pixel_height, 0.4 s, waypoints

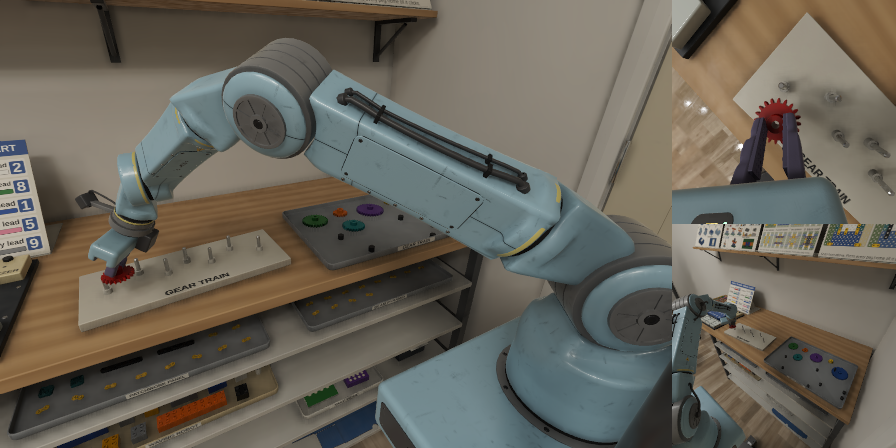R -399 362 542, -48 88 1, 2 0 100, 19. Camera 455, 1 45 89, 100 -1 0

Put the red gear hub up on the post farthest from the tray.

R115262093500500500481
